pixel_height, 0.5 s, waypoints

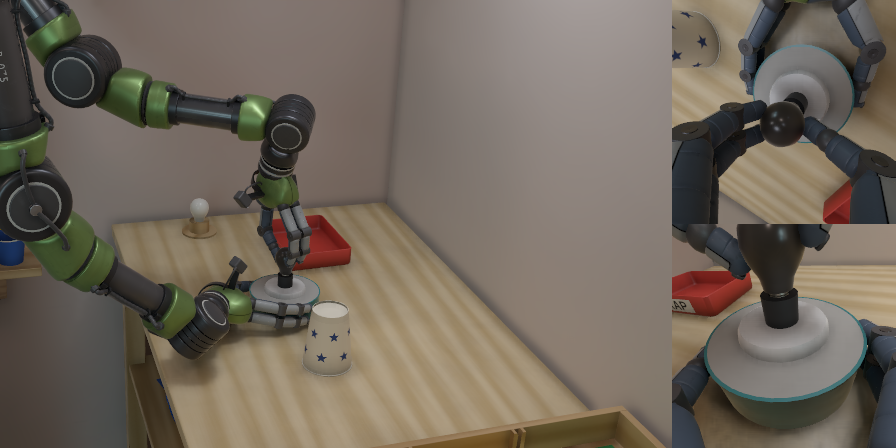R -50 810 1512, 73 22 65, 67 0 -74, 112, tips 0 -64 145, 12 66 147, -12 65 147. L -41 731 1522, 20 95 -23, -61 30 73, 27, tips 0 23 144, 12 -22 146, -12 -21 146. Base. Camera 835, 2 40 92, 100 -6 0

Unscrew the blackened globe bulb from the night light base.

R277299024500500500485t500537500i500471502m500473502 L283255106499356501485t500474489i500522492m500520493 B500500500
